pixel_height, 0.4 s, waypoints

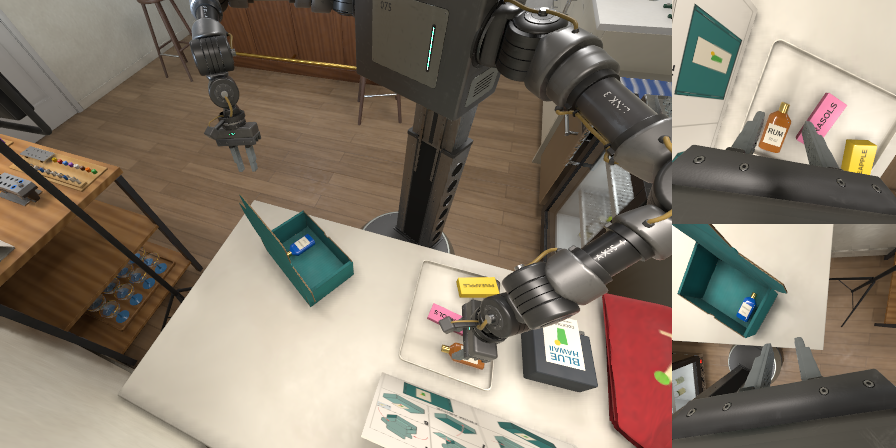R -306 604 668, 4 95 -30, -99 8 13, 30. L 219 762 209, -20 98 4, 19 0 98, 53. Base. Camera 852, -7 80 59, 100 8 0

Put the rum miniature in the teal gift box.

R246166248 L476349082500508500500 B500500500
